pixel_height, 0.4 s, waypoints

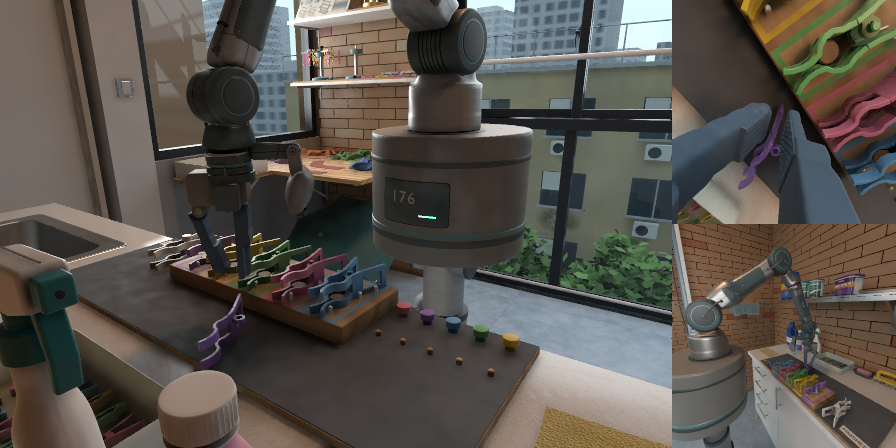R -153 253 635, 0 100 0, 100 0 3, 15. Base. Camera 347, -1 28 96, 100 3 0

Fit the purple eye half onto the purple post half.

R241279079499502500500
